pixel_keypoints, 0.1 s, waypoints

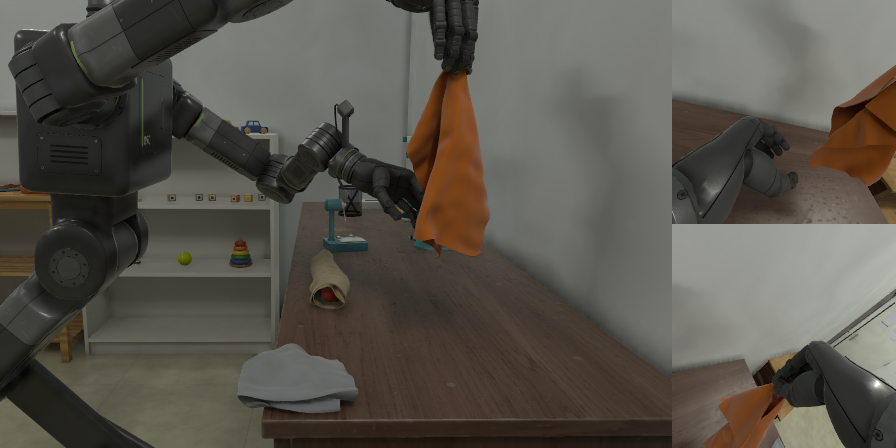R 169 -217 743, 15 99 -1, 62 -11 -77, 0, tips 16 43 124, 25 51 126, 4 48 125, -13 47 121, -28 49 109. L 123 -19 897, 23 71 -66, -96 5 -28, 34, tips 15 -22 125, 21 -72 126, 4 -71 126, -13 -72 122, -27 -74 109. Base. Camera 1108, 1 -98 -18

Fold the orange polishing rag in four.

R608139499613268502628259497t502519492i495486494m500496497r500500500l500501500 L552411501557481500589480501t500500500i500500500m500500500r500500500l500500500 B500500500
